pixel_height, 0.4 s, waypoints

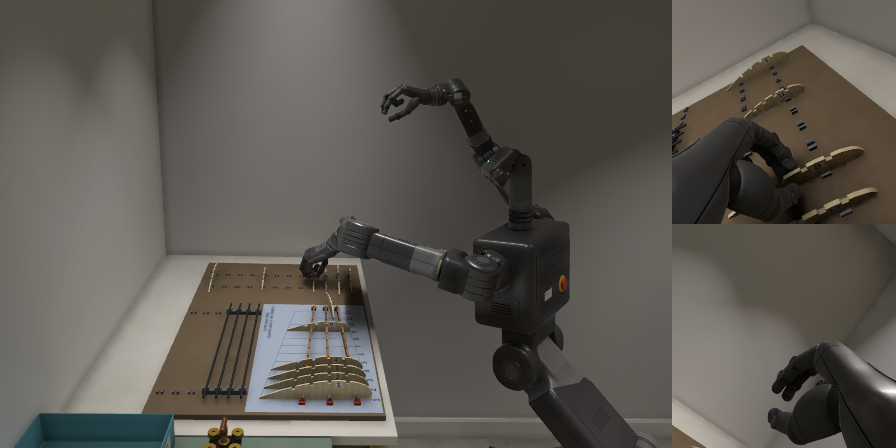R 167 222 1787, -70 71 -12, -70 -71 -12, 14, tips 15 32 125, 23 62 125, 7 61 125, -10 40 66, -22 40 59. L -49 776 1858, -8 97 23, 100 7 5, 14, tips 15 -32 124, 24 -61 126, 6 -62 125, -10 -40 66, -22 -39 60. Base. Camera 820, 1 31 95, 100 -4 0

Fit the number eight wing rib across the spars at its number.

R388113598500500500501t500500499i500500500m500501500r500500499l500500500 L313273043500500500501t500500500m500500500r500500500l500500500 B500500500
